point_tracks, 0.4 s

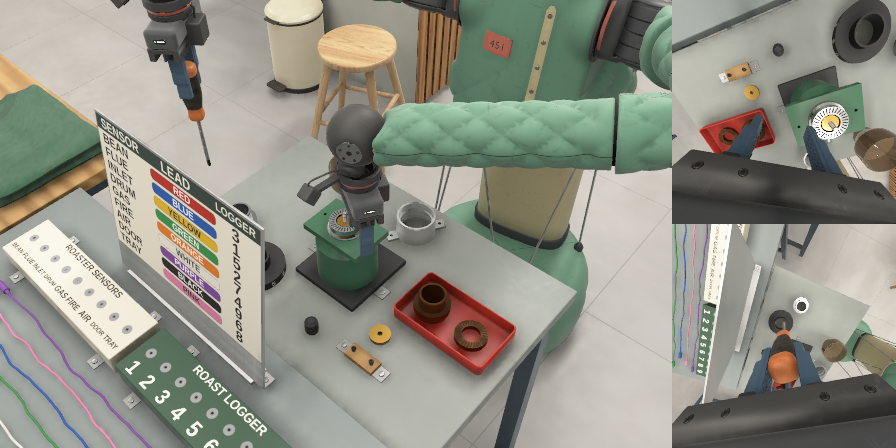R -227 -217 1031, 6 69 72, 17 -72 68, 29. L 41 16 1099, 5 69 73, -25 -69 67, 57. Camera 989, -5 -69 -72
0: (170.1, 11.4, 0.945)
1: (183.2, 92.0, 1.014)
2: (193.3, 73.9, 1.047)
10: (357.7, 179.6, 1.012)
11: (353.2, 216.8, 1.125)
12: (366.3, 249.9, 1.073)

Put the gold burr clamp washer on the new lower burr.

0: (169.7, 10.9, 0.945)
1: (183.4, 90.5, 1.017)
2: (192.4, 74.4, 1.046)
10: (375.6, 238.4, 1.004)
11: (365.0, 271.5, 1.116)
12: (388.2, 304.3, 1.067)
